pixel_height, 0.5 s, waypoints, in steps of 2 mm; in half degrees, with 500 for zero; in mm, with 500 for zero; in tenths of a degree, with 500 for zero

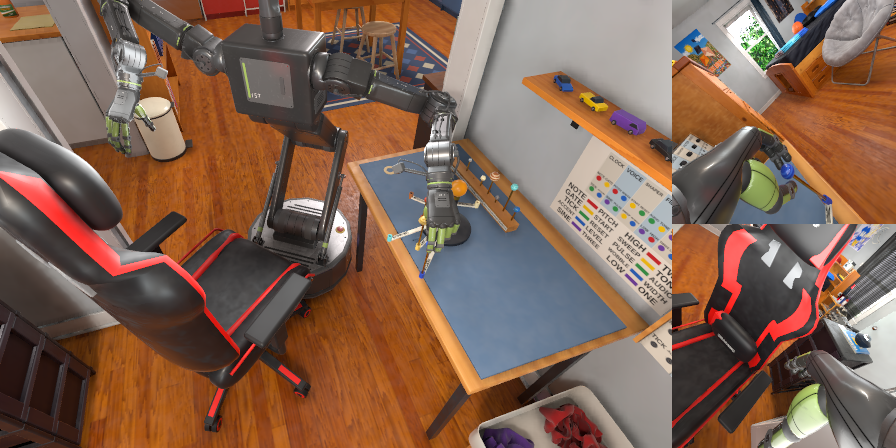R -576 615 899, 0 100 0, -30 0 -95, 96, tips 15 -12 123, 21 106 124, 4 106 125, -13 107 122, -28 104 102. L 239 721 589, 1 98 -22, 2 22 98, 24, tips 15 -28 124, 23 -69 125, 6 -65 125, -10 -43 58, -22 -42 53. Base. Camera 1604, 0 74 67, 100 1 0

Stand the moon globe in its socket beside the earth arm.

R139138494t500500500 L431238447500500500499t501500500i500504500m500499501r501503507l502503506 B500500500
